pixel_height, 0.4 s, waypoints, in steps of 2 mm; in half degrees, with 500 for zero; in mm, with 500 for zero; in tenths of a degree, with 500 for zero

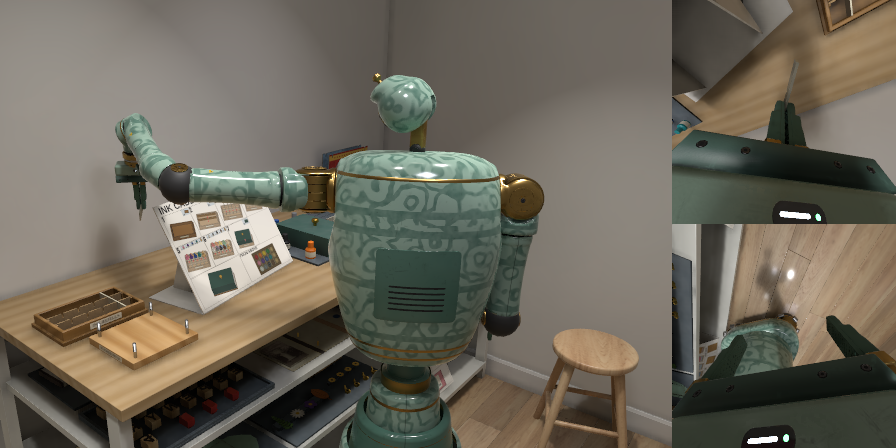R 428 917 1656, 0 100 0, 100 0 -6, 110. L -526 501 1601, -2 99 10, -98 0 -21, 2. Base. Camera 1573, 1 32 95, 100 -2 0

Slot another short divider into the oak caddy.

R469334328 L112245501493451497498 B500500500
